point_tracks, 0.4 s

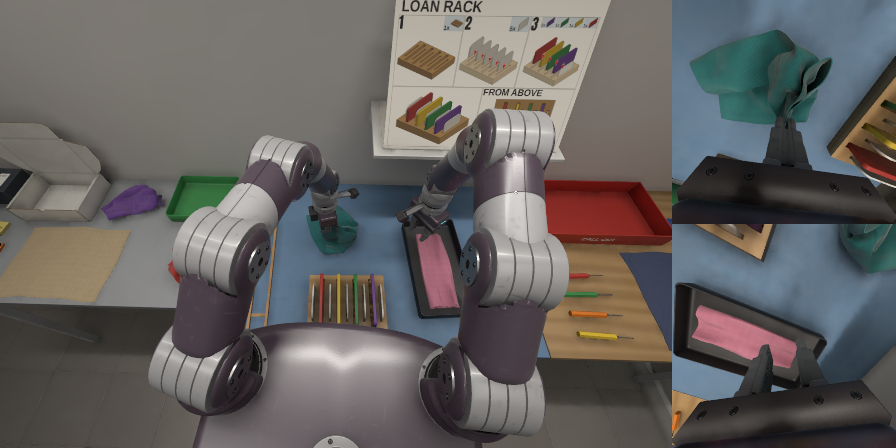R 240 21 857, 0 53 84, -58 -69 43, 34. L -30 14 925, 0 53 85, 24 82 -52, 3. Base. Head 5 57. Camera 1676, 0 -54 -84
0: (429.6, 205.9, 0.755)
1: (424.9, 236.8, 0.845)
2: (411.7, 223.7, 0.868)
10: (324.2, 205.0, 0.823)
11: (326.2, 230.5, 0.919)
12: (324.6, 224.5, 0.931)
base: (0.000, 0.000, 0.000)
head: (0.080, 0.998)

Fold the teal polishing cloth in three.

0: (429.7, 206.0, 0.755)
1: (425.0, 236.8, 0.845)
2: (411.8, 223.7, 0.868)
10: (323.7, 204.7, 0.822)
11: (325.6, 230.1, 0.918)
12: (324.1, 224.6, 0.929)
head: (0.081, 0.998)
